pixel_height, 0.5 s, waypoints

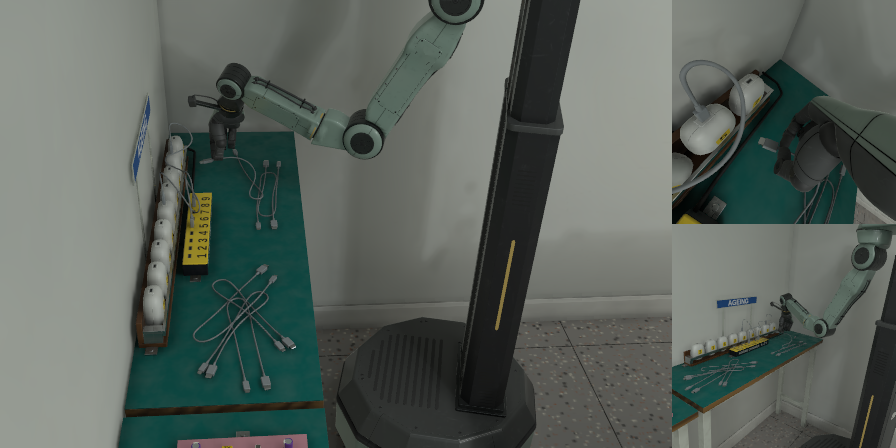R -277 1061 1855, -7 96 -28, -19 26 95, 0, tips 23 46 129, 26 63 131, 8 54 76, -14 51 68. Base. Camera 1114, 2 56 83, 100 -4 0

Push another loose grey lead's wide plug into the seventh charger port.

R220166060502433503500t501509496i501492494m500500500r500500500 B500500500
